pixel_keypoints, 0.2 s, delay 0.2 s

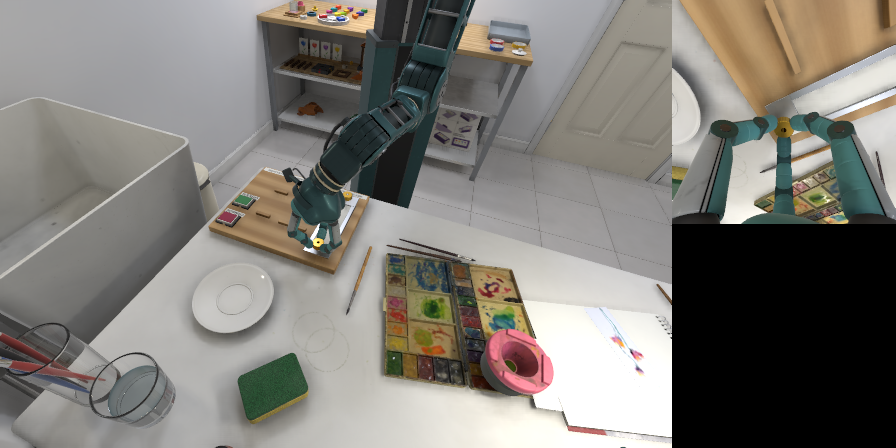R -37 36 638, -5 69 73, 97 -13 19, 19, tips 0 -18 151, 15 9 151, -15 9 150. Base. Camera 539, 5 -69 -72

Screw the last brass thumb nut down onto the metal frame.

R482467513476530513486529509t500513494i484491491m516491490
